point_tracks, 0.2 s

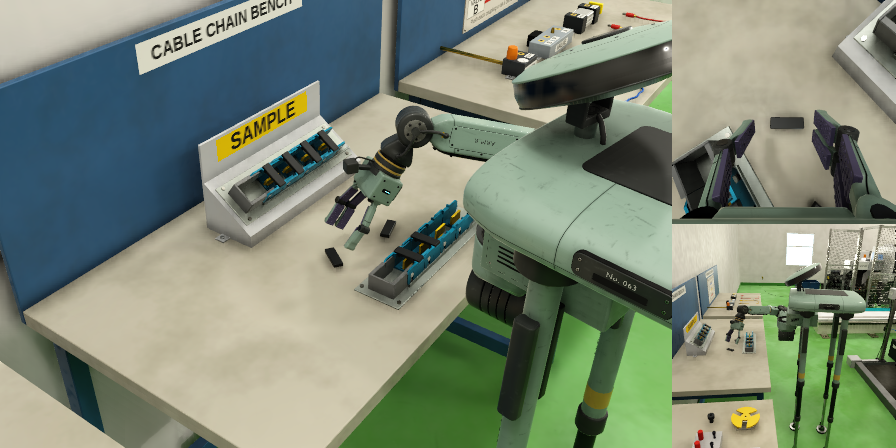R 17 13 1519, -52 79 31, -33 -52 78, 73. Base. Camera 930, 0 -83 -56
0: (376.7, 180.2, 1.482)
1: (352.0, 242.6, 1.483)
2: (335.7, 217.4, 1.556)
base: (0.000, 0.000, 0.000)

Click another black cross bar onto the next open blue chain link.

0: (360.5, 181.7, 1.474)
1: (347.7, 247.5, 1.488)
2: (331.8, 222.3, 1.561)
